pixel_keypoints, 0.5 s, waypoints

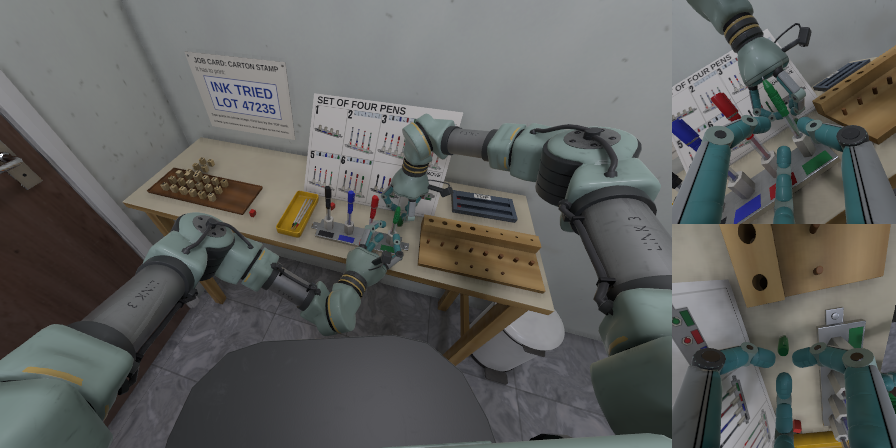R 188 -32 748, 0 66 75, -84 41 -36, 22, tips 0 -19 132, 16 9 133, -17 10 132. L 123 26 658, 53 -64 56, 85 40 -35, 36, tips 0 26 147, 22 -13 147, -22 -13 146. Base. Camera 594, 0 -66 -75

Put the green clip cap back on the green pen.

R571447538569489535556498532t500501500i500500500m500500500 L525566499560522497537506501t500500500i501500500m500500500 B500501500
